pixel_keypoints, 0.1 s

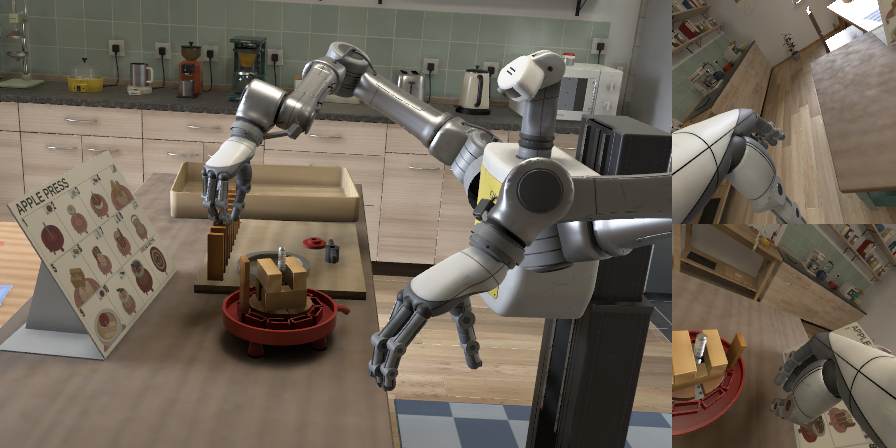R -202 -15 1394, -6 95 29, -55 21 -81, 17, tips 16 34 134, 25 67 135, 7 67 135, -11 43 71. L 106 163 863, -6 95 31, 92 -7 38, 104, tips 9 10 133, 25 -112 135, 6 -113 135, -11 -113 131. Camera 625, 6 -95 -31

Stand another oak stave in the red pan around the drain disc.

R391392521394480520386486522t500500500m500500500r500500500 L599563500633694500542716500
